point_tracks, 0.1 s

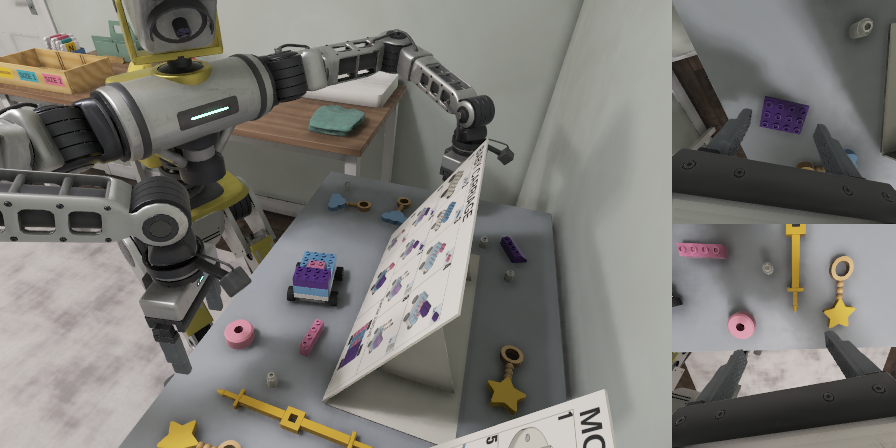R -192 152 564, 0 80 61, -16 60 -79, 98. L 286 -65 954, 0 80 61, -74 40 -53, 78. Base. Camera 574, 0 -80 -61
0: (178.6, 268.9, 0.491)
1: (215.1, 299.5, 0.610)
2: (179.1, 367.7, 0.518)
10: (465.4, 149.9, 0.881)
11: (443.1, 203.4, 0.928)
12: (467.1, 188.2, 0.980)
base: (0.000, 0.000, 0.000)

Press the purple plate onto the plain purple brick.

0: (178.7, 268.7, 0.491)
1: (215.3, 299.4, 0.610)
2: (179.3, 367.5, 0.518)
10: (465.2, 149.9, 0.881)
11: (443.0, 203.4, 0.927)
12: (467.0, 188.3, 0.979)
